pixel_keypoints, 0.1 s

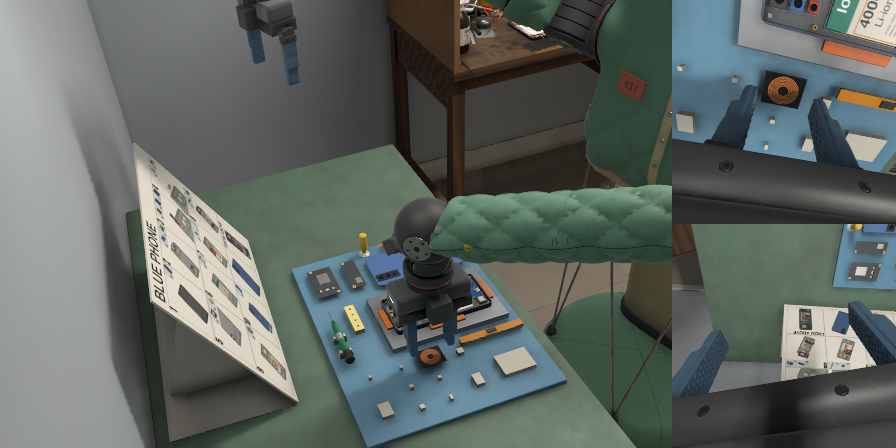R -103 -269 1191, 10 80 60, 55 46 -70, 110. L 141 174 1045, 10 80 59, 95 -26 19, 48. Camera 829, -10 -80 -60

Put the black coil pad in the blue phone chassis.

R427159500421247500458281500 L591586502
